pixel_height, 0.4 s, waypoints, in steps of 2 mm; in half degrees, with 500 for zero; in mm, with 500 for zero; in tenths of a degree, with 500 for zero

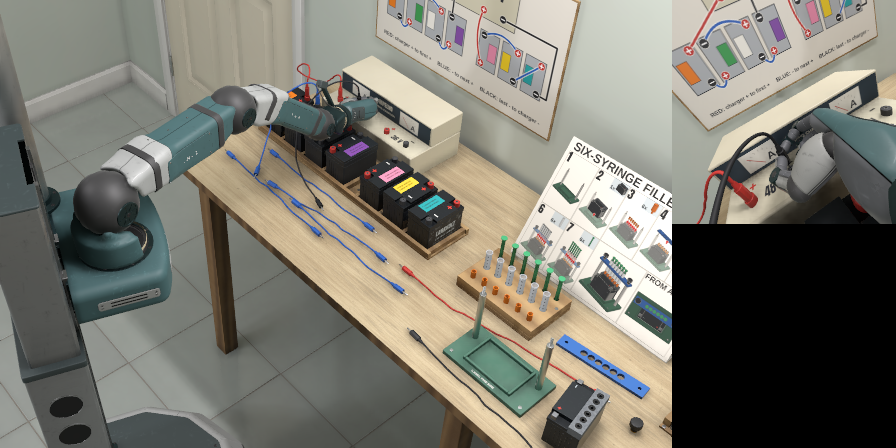R 83 1337 1896, -5 39 92, 100 3 4, 1, tips 18 35 106, 20 55 109, 7 45 62. Base. Camera 2226, 1 68 73, 100 -2 0

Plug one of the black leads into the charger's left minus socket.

R358101442500500500499t502511495i501487492m500500501 B500500500
